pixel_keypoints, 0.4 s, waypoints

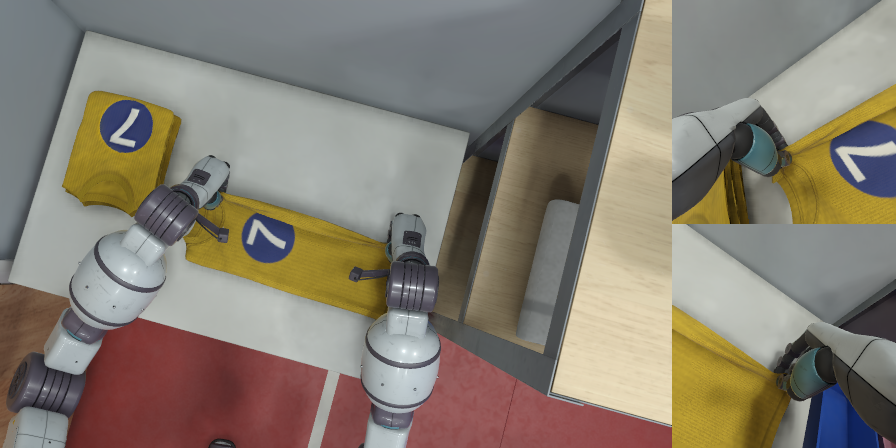R 129 49 1321, -5 25 97, 26 -93 25, 0, tips 24 55 151, 35 70 155, 6 66 152. L -252 -61 1324, -5 25 97, -28 93 -25, 0, tips 23 -53 152, 25 -73 155, 6 -65 152. Base. Camera 2134, 0 -8 -100

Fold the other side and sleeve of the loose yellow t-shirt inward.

R568512501558538501560525501t502526487i495478490m500494497 L374428501381461501384448501t503472487i504526489m500506497 B500500500
